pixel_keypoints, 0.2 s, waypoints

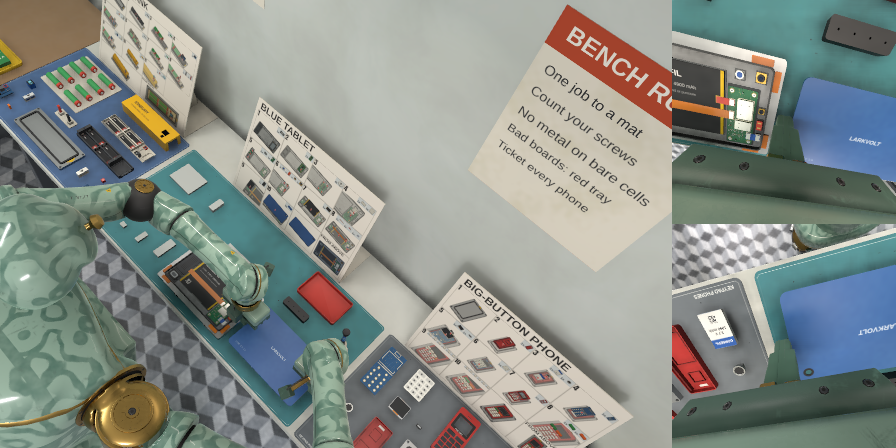R -51 377 1246, -14 53 84, -72 -64 28, 0. L -217 229 1309, -15 52 84, 71 65 -27, 0. Base. Camera 1282, 15 -53 -84

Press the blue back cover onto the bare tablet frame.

R470697506468729505460716506 L398590505401627504396618504 B500500500
